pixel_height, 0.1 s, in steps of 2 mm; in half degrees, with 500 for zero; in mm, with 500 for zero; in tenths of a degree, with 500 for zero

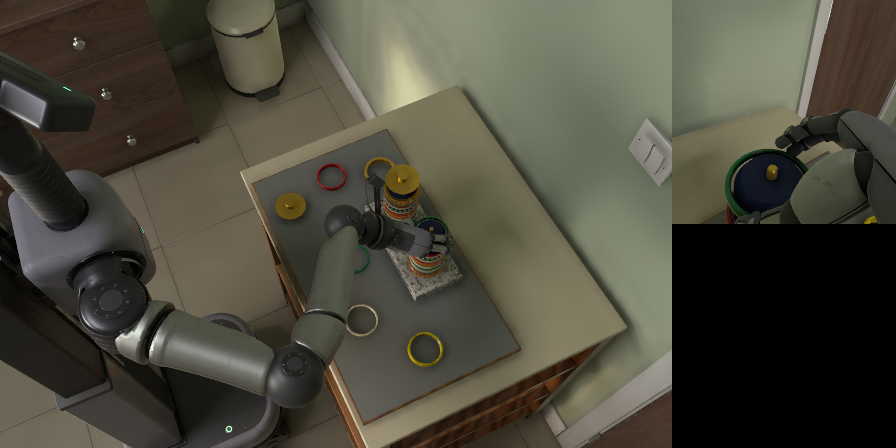R 128 1137 585, 43 74 51, 81 -7 -58, 63, tips 12 1 105, 20 75 105, 5 78 105, -8 35 49. Base. Camera 2117, -4 88 47, 100 5 0

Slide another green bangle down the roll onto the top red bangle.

R428236478500500500485t500506501i500500500m500495500r500500500 B500500500
